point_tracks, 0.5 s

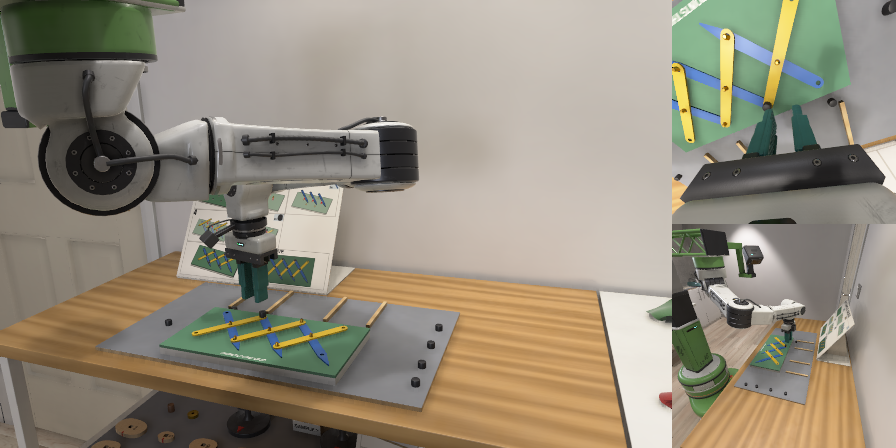R -161 137 1046, 4 97 25, -81 -12 58, 25. Base. Camera 461, -4 -97 -25
0: (248.8, 233.8, 1.016)
1: (261.8, 294.5, 1.033)
2: (245.6, 290.1, 1.059)
base: (0.000, 0.000, 0.000)

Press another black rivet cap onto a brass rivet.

0: (237.8, 228.7, 1.049)
1: (244.1, 289.4, 1.057)
2: (241.3, 282.0, 1.099)
